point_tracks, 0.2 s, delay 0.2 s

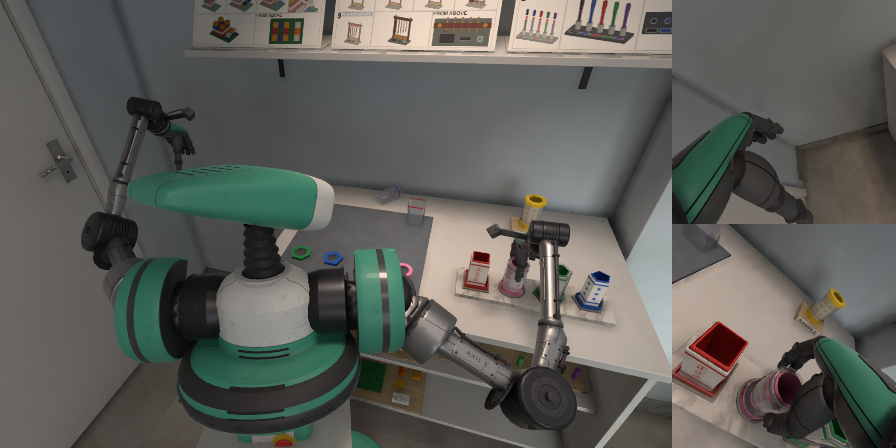R 473 113 977, 7 80 59, 31 -58 75, 56, tips 14 10 125, 24 81 125, 7 81 125, -10 42 57, -22 41 51. L -464 -198 1153, 5 81 59, 1 59 -81, 96, tips 15 12 123, 21 -106 124, 4 -106 125, -13 -107 122, -28 -104 102. Base. Camera 784, -5 -81 -59
0: (527.2, 229.9, 0.906)
1: (517.1, 276.3, 0.949)
2: (515.6, 256.8, 1.006)
3: (0.014, 0.010, 0.125)
4: (0.024, 0.081, 0.125)
5: (0.007, 0.081, 0.125)
6: (-0.010, 0.042, 0.057)
7: (-0.022, 0.041, 0.051)
10: (172.3, 120.7, 1.082)
11: (178.1, 167.3, 1.106)
12: (189.9, 150.3, 1.200)
13: (0.015, 0.012, 0.123)
14: (0.021, -0.106, 0.124)
15: (0.004, -0.106, 0.125)
16: (-0.013, -0.107, 0.122)
17: (-0.028, -0.104, 0.102)
base: (0.000, 0.000, 0.000)

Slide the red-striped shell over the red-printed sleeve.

0: (527.7, 227.9, 0.902)
1: (517.5, 275.3, 0.943)
2: (516.0, 254.6, 1.003)
3: (0.015, 0.009, 0.125)
4: (0.024, 0.084, 0.125)
5: (0.006, 0.084, 0.125)
6: (-0.010, 0.040, 0.064)
7: (-0.021, 0.038, 0.058)
10: (172.3, 120.7, 1.082)
11: (178.1, 167.3, 1.106)
12: (189.9, 150.4, 1.200)
base: (0.000, 0.000, 0.001)
